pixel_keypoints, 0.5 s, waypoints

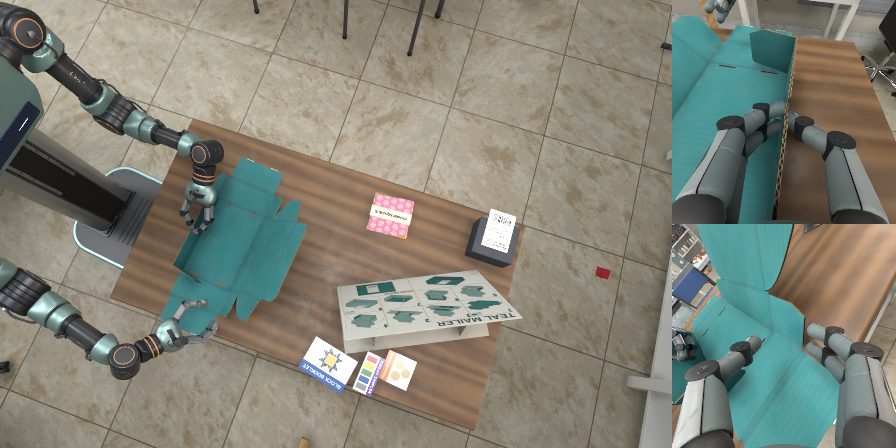R -360 254 1242, 69 -37 62, 31 93 21, 50, tips 0 -34 146, 12 34 147, -12 33 147. L -417 13 1313, -26 89 37, -95 -30 5, 0, tips 0 7 144, 12 -5 145, -12 -8 146. Base. Camera 1327, -1 -24 -97

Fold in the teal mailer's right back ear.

R353651525387605525394634523t500500500i500500499m500500499 L365450508355503508365507508t500472482i500521488m500526486 B500500500
